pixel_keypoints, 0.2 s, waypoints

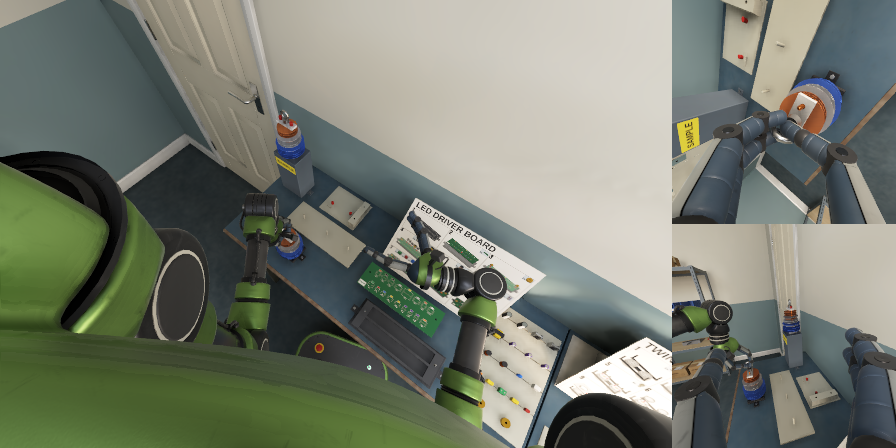R 140 26 693, -62 -69 36, 78 -55 29, 126, tips 0 -75 146, 12 74 147, -12 74 147. L -172 23 937, 17 -1 98, -30 95 6, 0, tips 0 5 143, 12 -6 145, -12 -8 146. Camera 1025, 0 -46 -89

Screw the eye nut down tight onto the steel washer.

R590568501533539501575490500t500500500i500500500m500500500 L433511501447513500449504500t500503502i500497501m500500499
